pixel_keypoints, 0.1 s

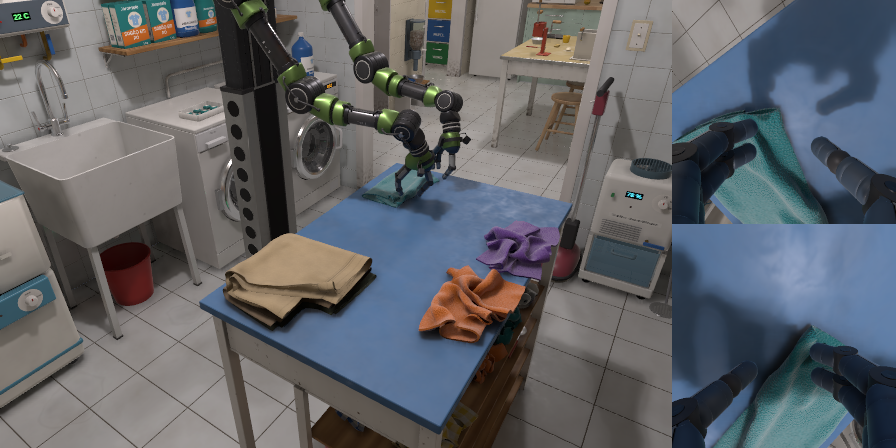R 243 -109 1591, -16 78 60, -99 -13 -10, 45, tips 0 -32 146, 12 30 147, -12 30 147. L 370 -190 1722, -15 78 61, 33 62 -71, 46, tips 0 32 146, 12 -31 147, -12 -31 147. Base. Camera 1638, -3 -86 -51

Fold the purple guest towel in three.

R580391492584441490561439489t500496500i500504500m500504500 L612362496609417490599401497t500504500i500496500m500497500 B500500500
